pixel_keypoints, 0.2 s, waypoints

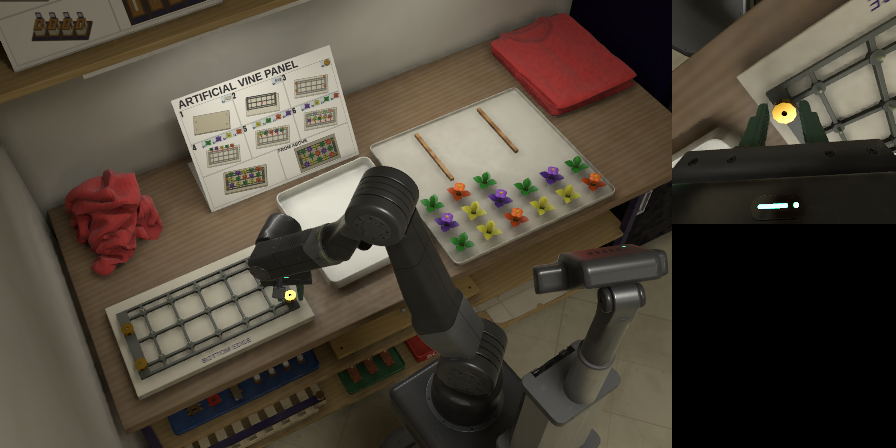R -103 160 1744, 5 61 79, -100 5 3, 35. Base. Camera 1520, -5 -61 -79

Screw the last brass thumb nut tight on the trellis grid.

R448560501462604501445606501 B500500500
